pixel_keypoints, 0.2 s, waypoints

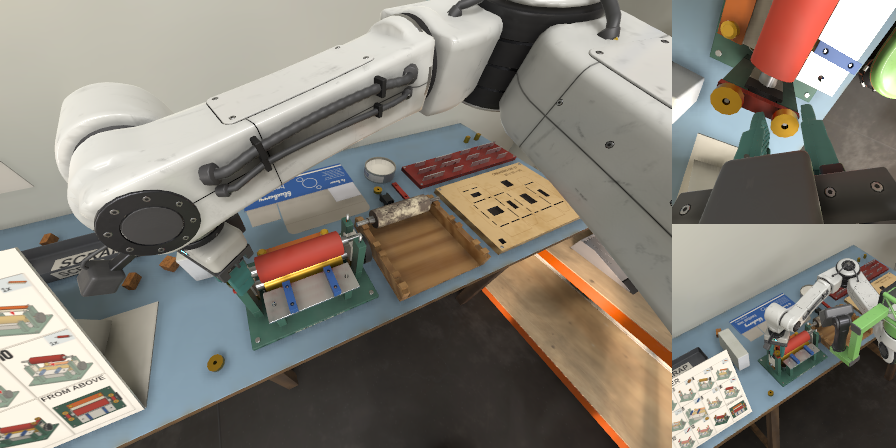R -158 83 347, 0 65 76, 87 38 -32, 34. Base. Head -25 50. Camera 479, 0 -64 -76

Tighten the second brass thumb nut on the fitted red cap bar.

R361506499382568497412590502 B500500500
